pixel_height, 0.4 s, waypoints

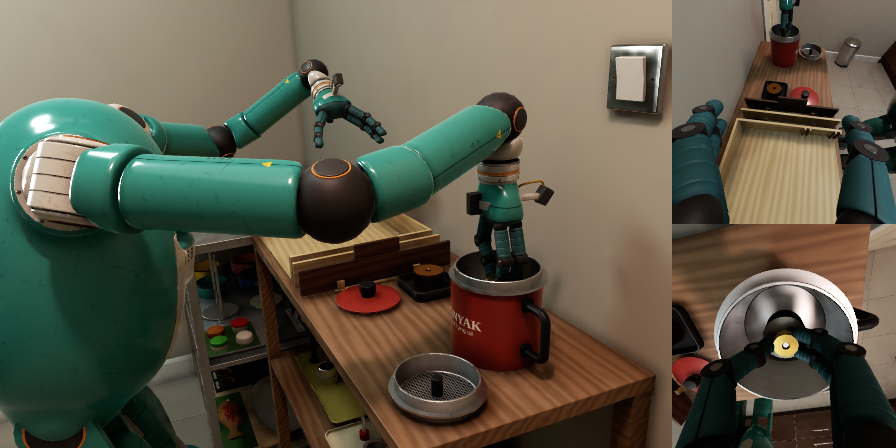R 219 353 787, 1 100 -1, 21 -1 -98, 18, tips 0 -18 145, 12 17 146, -12 17 146. L 16 206 1242, 32 56 -76, -92 -2 -40, 126, tips 0 75 145, 12 -74 147, -12 -74 147. Camera 479, -2 31 95, 100 7 0

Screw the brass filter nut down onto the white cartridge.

R497275124500577500486t500518492i500486495m500485494 L349137273500500500500
